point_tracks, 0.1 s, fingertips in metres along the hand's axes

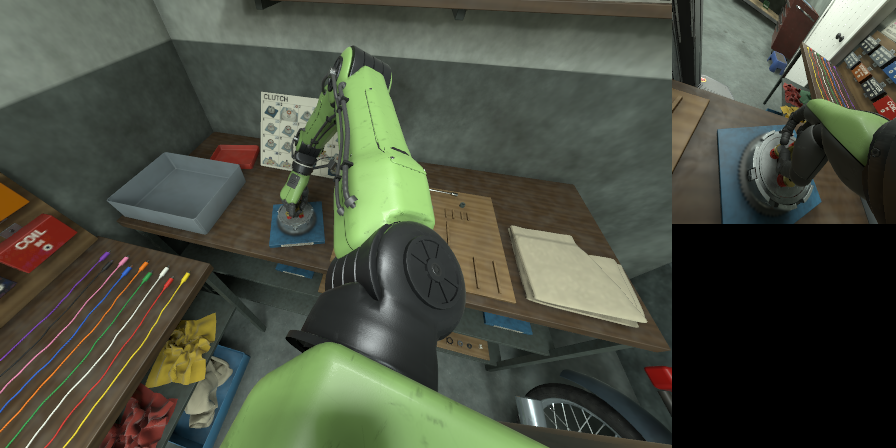R -122 -42 751, 1 58 81, -58 67 -47, 0, tips 16 36 107, 22 55 108, 7 44 69, -10 42 62. Base. Head -66 52. Camera 661, 0 -61 -79
0: (292.9, 184.6, 0.654)
1: (300.5, 208.6, 0.756)
2: (296.6, 212.4, 0.747)
3 thumb: (0.016, 0.036, 0.107)
4 index: (0.022, 0.055, 0.108)
5 middle: (0.007, 0.044, 0.069)
6 ring: (-0.010, 0.042, 0.062)
base: (0.000, 0.000, 0.000)
head: (-1.153, 0.909)

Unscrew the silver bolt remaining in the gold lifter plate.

0: (293.2, 184.8, 0.655)
1: (300.7, 208.7, 0.757)
2: (296.8, 212.5, 0.748)
3 thumb: (0.016, 0.049, 0.101)
4 index: (0.020, 0.044, 0.102)
5 middle: (0.007, 0.044, 0.068)
6 ring: (-0.010, 0.042, 0.061)
